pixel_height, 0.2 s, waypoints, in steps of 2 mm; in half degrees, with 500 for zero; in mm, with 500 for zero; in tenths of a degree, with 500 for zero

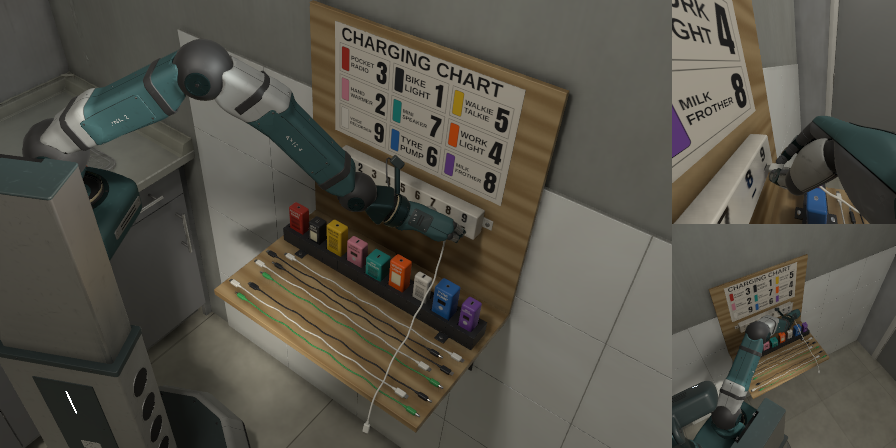R 238 920 993, 56 67 48, 69 -6 -72, 0, tips 15 36 124, 16 58 125, 6 45 62. Base. Camera 1989, 0 67 74, 100 0 0

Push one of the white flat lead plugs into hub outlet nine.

R454230534501501497499t502516494i503485494m500500500 B500500500
